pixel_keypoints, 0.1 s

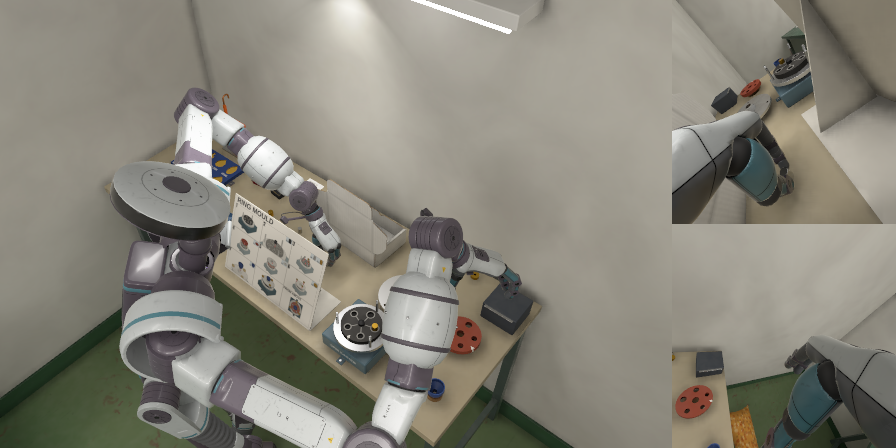R 324 152 1373, 5 69 73, 100 -8 2, 119, tips 21 -14 152, 30 130 154, 6 130 155. L -29 126 2090, 4 69 73, -73 -48 49, 2, tips 21 -41 153, 24 -72 155, 9 -56 79. Base. Camera 2440, -4 -69 -72

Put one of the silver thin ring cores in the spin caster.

R646547500t500500500 L492523483493556482494558485t501489497i502511496m500501500 B500500500
